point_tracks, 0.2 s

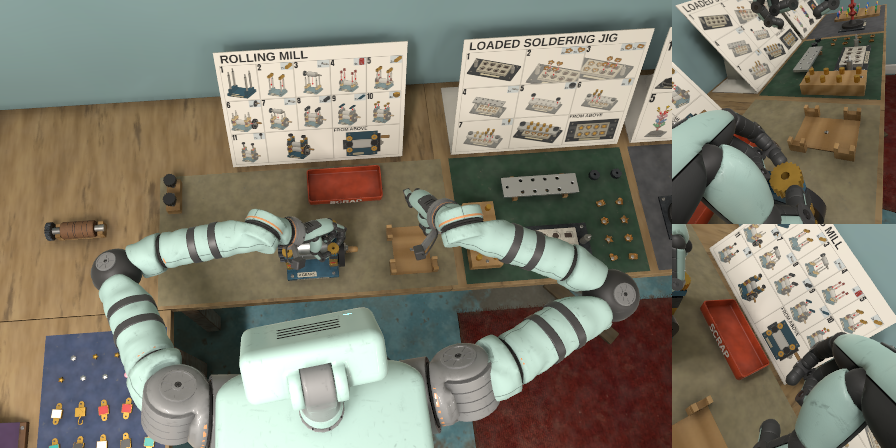R 164 -16 1225, 0 33 94, -43 -85 30, 23, tips 13 15 90, 13 64 92, 5 37 62. L -3 55 1274, 37 59 72, -66 71 -25, 10, tips 15 -23 91, 15 -54 91, 6 -37 57. Base. Camera 1364, 1 -32 -95
0: (423.4, 193.3, 1.112)
1: (420.1, 224.3, 1.218)
2: (410.2, 206.6, 1.231)
3: (0.013, 0.015, 0.090)
4: (0.013, 0.064, 0.092)
5: (0.005, 0.037, 0.062)
10: (311.4, 214.9, 1.188)
11: (328.9, 254.2, 1.270)
12: (338.4, 243.9, 1.278)
13: (0.015, -0.023, 0.091)
14: (0.015, -0.054, 0.091)
15: (0.006, -0.037, 0.057)
base: (0.000, 0.000, 0.000)

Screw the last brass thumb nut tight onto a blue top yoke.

0: (423.2, 193.2, 1.111)
1: (419.9, 224.3, 1.218)
2: (410.1, 206.6, 1.231)
4: (0.014, 0.064, 0.092)
5: (0.005, 0.037, 0.061)
10: (314.2, 212.2, 1.190)
11: (329.6, 252.2, 1.272)
12: (336.8, 246.4, 1.276)
13: (0.017, -0.044, 0.079)
14: (0.019, -0.033, 0.078)
15: (0.006, -0.037, 0.055)
